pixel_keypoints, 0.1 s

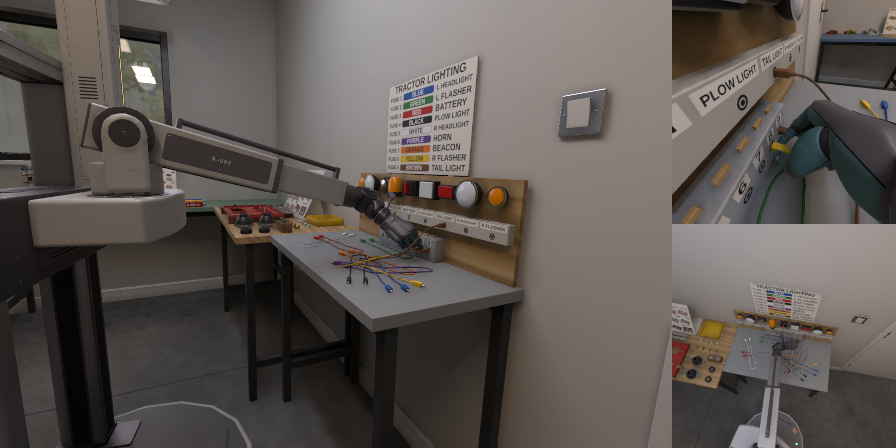R 265 73 1098, 56 73 39, 42 16 -89, 0, tips 14 38 121, 16 63 122, 7 33 70, -8 29 64, -18 31 56. Base. Camera 1074, 2 -99 -17

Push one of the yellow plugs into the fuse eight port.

R561491498t500499500i500501500m500500500r501500500l502500500
